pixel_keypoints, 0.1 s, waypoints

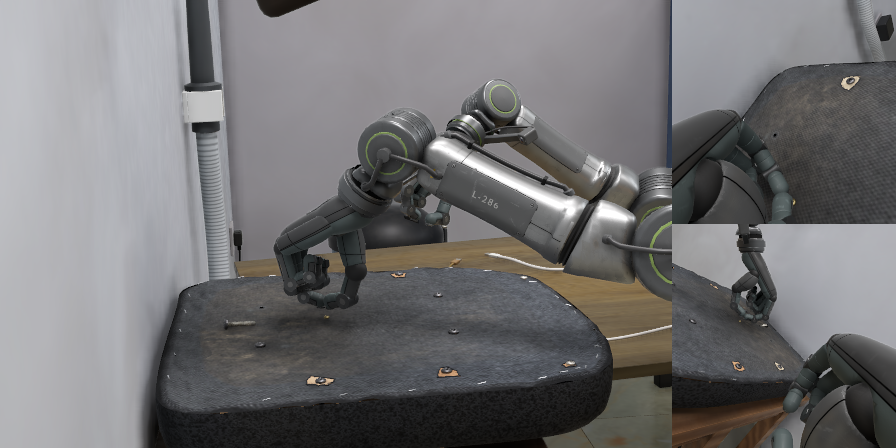R 125 2 1662, -26 96 -6, -68 -22 -70, 8, tips 20 37 128, 21 74 130, 8 52 88, -12 48 78, -26 46 71. L -14 109 1371, 3 97 24, 87 9 -48, 0, tips 21 -49 127, 22 -65 129, 8 -52 78, -12 -50 69, -26 -49 63. Camera 672, -4 -97 -23

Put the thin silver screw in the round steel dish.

R602386500588503499577498501t500500500i499501500m500500501r500501499l500500499 L491495497497637500480631501t500508501i499494500m500501508r500501507l501502506
